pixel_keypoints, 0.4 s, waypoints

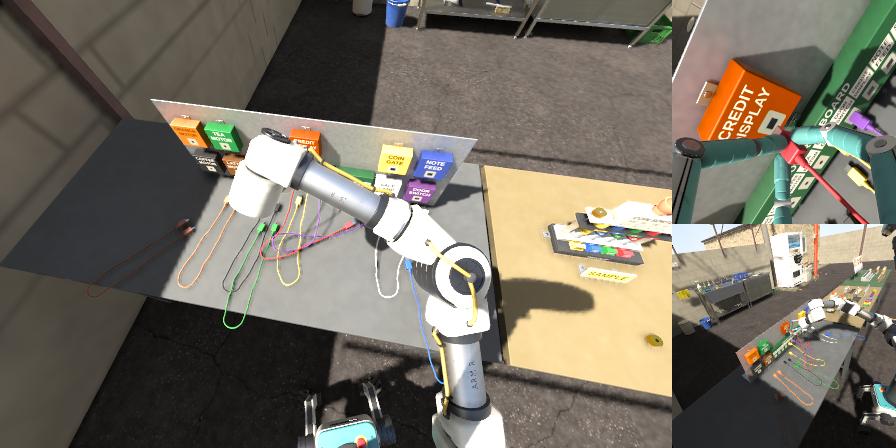R -95 -175 680, 14 -41 90, -11 90 42, 8, tips 0 -4 197, 13 6 199, -13 6 199. Base. Camera 751, 0 -46 -89

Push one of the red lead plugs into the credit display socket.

R454416507466398509466409504t500512495i478489491m522489491 B500500500
